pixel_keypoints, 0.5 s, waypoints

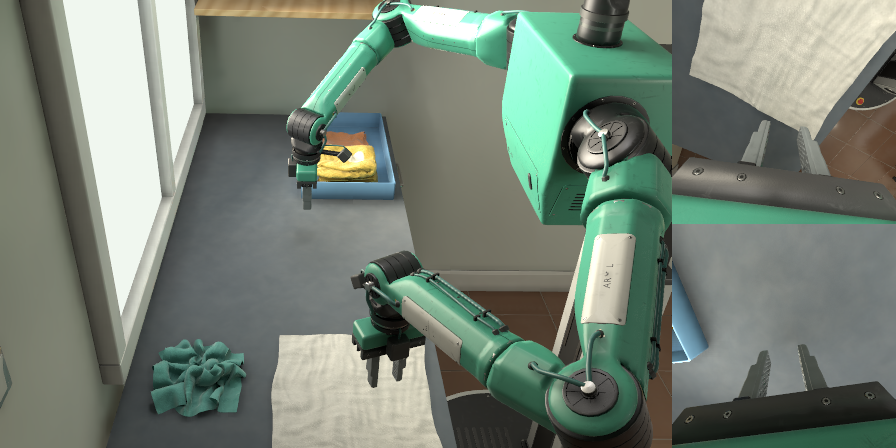R -71 -61 1696, -2 77 64, 2 64 -77, 35. L 83 256 1160, -3 84 55, 93 -17 31, 34. Base. Camera 1782, 3 -83 -55

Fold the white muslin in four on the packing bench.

R478472414470526414486543420 L553644499562718500533730500 B500500500
